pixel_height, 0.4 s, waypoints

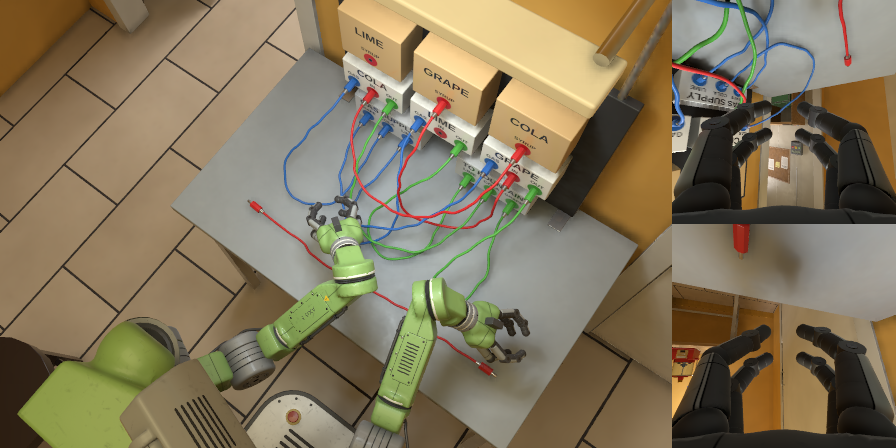R 246 1434 280, 71 68 -20, 27 0 96, 28, tips 19 -22 147, 18 22 147, -18 22 146, -18 -22 147. L -134 1377 567, -24 57 79, -96 1 -29, 28, tips 18 22 147, 18 -22 146, -18 -22 146, -18 22 146. Base. Camera 1571, -8 93 36, 100 9 0

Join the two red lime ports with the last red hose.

R499353117502530504501t500499500i500500500r500500500 L278197142483443491499t500500500i500500500m500501500r500499500 B500500500
